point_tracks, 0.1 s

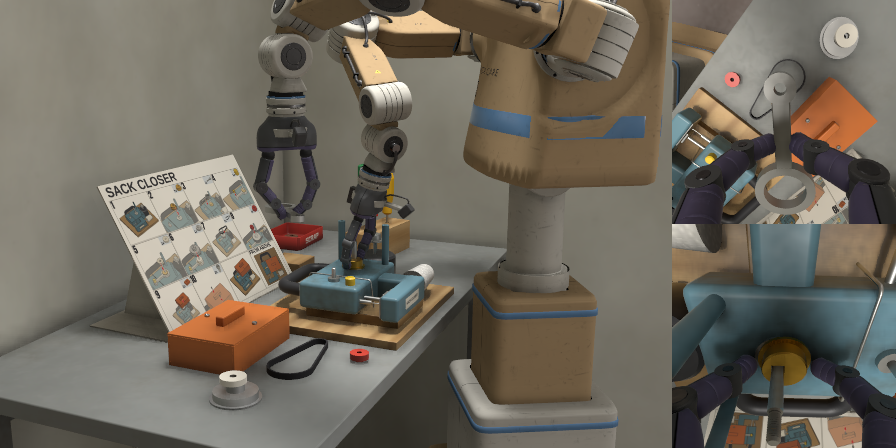R 34 65 1583, -23 92 32, -42 21 -88, 42, tips 0 -29 146, 0 29 147. L -74 -21 1291, 1 97 23, -94 9 -33, 6, tips 0 11 145, 0 -12 146. Base. Camera 512, 0 -97 -23
0: (368.0, 198.7, 1.544)
1: (359.4, 253.2, 1.611)
2: (346.4, 261.2, 1.556)
3: (0.000, -0.029, 0.146)
4: (0.000, 0.029, 0.147)
10: (285.8, 132.2, 1.264)
11: (279.5, 210.0, 1.287)
12: (295.4, 208.7, 1.295)
13: (0.000, 0.011, 0.145)
14: (0.000, -0.012, 0.146)
base: (0.000, 0.000, 0.000)

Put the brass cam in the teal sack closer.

0: (368.5, 193.7, 1.542)
1: (360.4, 248.2, 1.611)
2: (346.3, 256.7, 1.551)
3: (0.000, -0.032, 0.146)
4: (0.000, 0.032, 0.147)
10: (286.1, 131.9, 1.264)
11: (281.4, 209.6, 1.288)
12: (293.8, 208.6, 1.294)
13: (0.000, -0.019, 0.126)
14: (0.000, 0.032, 0.114)
